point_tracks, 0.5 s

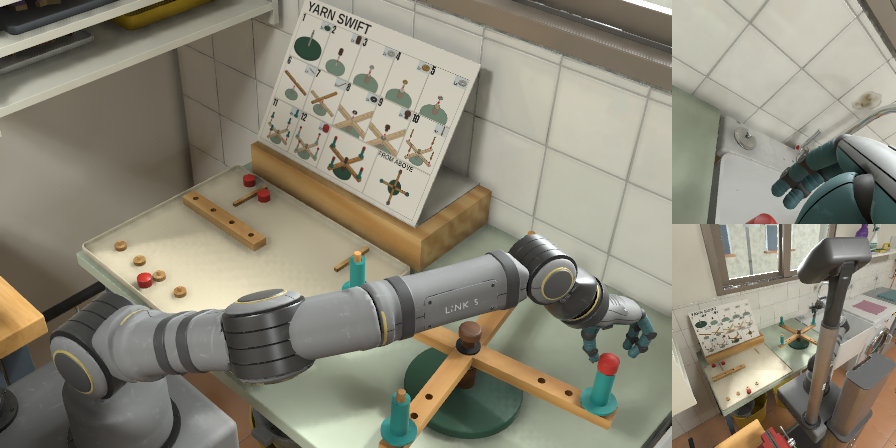R 355 162 1086, 14 77 63, 97 -24 8, 35, tips 12 15 105, 17 63 106, 3 63 105. Base. Camera 991, 0 -79 -61
0: (618.1, 281.3, 1.010)
1: (591.0, 354.2, 1.084)
2: (631.3, 343.3, 1.088)
3: (0.012, 0.015, 0.105)
4: (0.017, 0.063, 0.106)
5: (0.003, 0.063, 0.105)
base: (0.000, 0.000, 0.000)

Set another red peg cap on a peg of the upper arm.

0: (564.9, 231.3, 1.049)
1: (540.7, 306.0, 1.121)
2: (579.5, 291.6, 1.132)
3: (0.012, 0.013, 0.105)
4: (0.017, 0.065, 0.106)
5: (0.003, 0.065, 0.105)
